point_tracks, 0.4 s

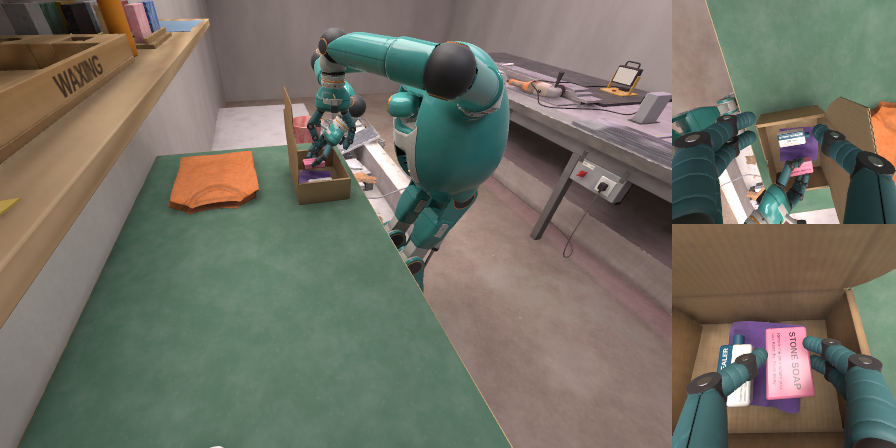R -81 -231 1117, -63 70 34, -25 -60 76, 40, tips 0 -26 145, 12 28 147, -12 34 146. L -12 -228 860, -3 80 60, -100 -2 -3, 62, tips 0 40 146, 12 -39 147, -12 -39 147. Base. Camera 585, 1 -79 -62
0: (333.3, 132.7, 1.076)
1: (314.2, 162.9, 1.094)
2: (311.0, 155.6, 1.140)
3: (0.000, -0.026, 0.145)
4: (0.012, 0.028, 0.147)
5: (-0.012, 0.034, 0.146)
10: (331.9, 96.1, 0.788)
11: (316.0, 140.8, 0.858)
12: (345.3, 141.5, 0.861)
13: (0.000, 0.040, 0.146)
14: (0.012, -0.039, 0.147)
15: (-0.012, -0.039, 0.147)
base: (0.000, 0.000, 0.000)

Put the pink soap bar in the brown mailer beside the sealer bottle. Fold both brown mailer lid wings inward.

0: (333.4, 142.8, 1.099)
1: (314.3, 171.3, 1.123)
2: (311.9, 165.7, 1.157)
3: (0.000, -0.006, 0.138)
4: (0.012, 0.006, 0.139)
5: (-0.012, 0.020, 0.143)
10: (333.7, 93.2, 0.760)
11: (318.4, 141.1, 0.825)
12: (347.9, 138.5, 0.841)
13: (0.000, 0.041, 0.146)
